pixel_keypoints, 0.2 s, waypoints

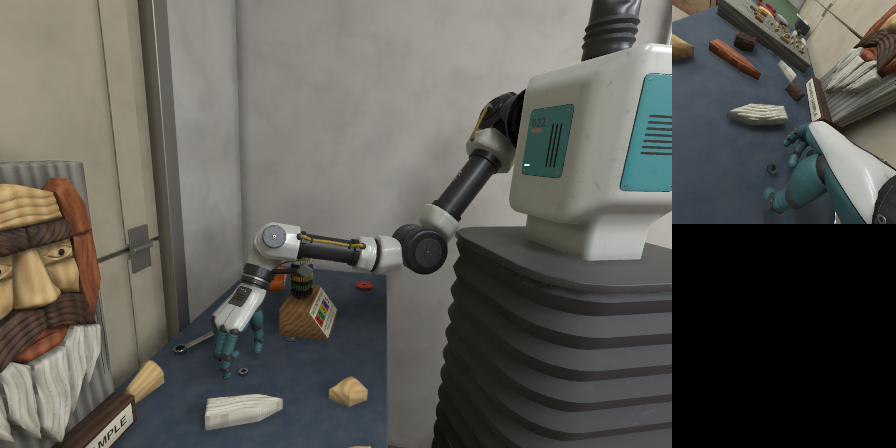R -180 259 629, -3 97 23, -46 19 -87, 50, tips 18 8 123, 18 91 125, 5 55 108, -10 40 66, -22 39 59. Base. Camera 1275, 4 -97 -23

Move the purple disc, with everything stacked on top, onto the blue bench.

R405613500426675530383725466t499480500i505513500m502545517r500500499l500500499 B500500500
